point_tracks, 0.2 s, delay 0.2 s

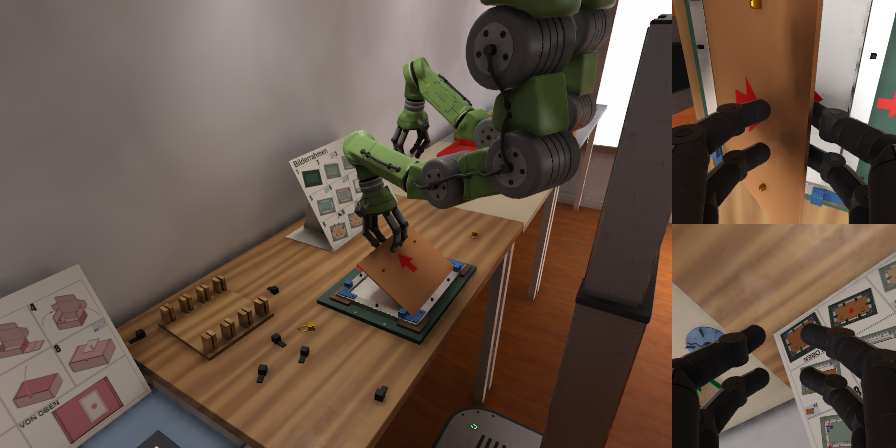R 236 -229 1422, 0 81 58, -95 18 -27, 24, tips 18 -20 147, 18 20 147, -18 20 146, -18 -20 146. L 138 52 1133, 31 92 24, -76 8 65, 21, tips 18 20 147, 18 -18 147, -18 -18 147, -18 19 146. Base. Camera 668, -3 -90 -44
0: (412.2, 116.4, 1.352)
1: (414.4, 151.1, 1.428)
2: (402.0, 153.0, 1.416)
3: (0.018, -0.020, 0.147)
4: (0.018, 0.020, 0.147)
5: (-0.018, 0.020, 0.146)
6: (-0.018, -0.020, 0.146)
10: (375.5, 199.7, 1.104)
11: (382.2, 243.7, 1.147)
12: (395.8, 242.8, 1.120)
13: (0.018, 0.020, 0.147)
14: (0.018, -0.018, 0.147)
15: (-0.018, -0.018, 0.147)
16: (-0.018, 0.019, 0.146)
base: (0.000, 0.000, 0.000)

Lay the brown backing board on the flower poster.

0: (412.1, 116.5, 1.353)
1: (414.3, 151.1, 1.428)
2: (402.0, 153.1, 1.417)
3: (0.018, -0.021, 0.147)
4: (0.018, 0.021, 0.147)
5: (-0.018, 0.019, 0.146)
6: (-0.018, -0.019, 0.147)
10: (371.3, 213.3, 1.128)
11: (374.7, 255.9, 1.178)
12: (394.1, 255.3, 1.138)
13: (0.018, 0.031, 0.147)
14: (0.018, -0.026, 0.147)
15: (-0.018, -0.026, 0.147)
16: (-0.018, 0.026, 0.147)
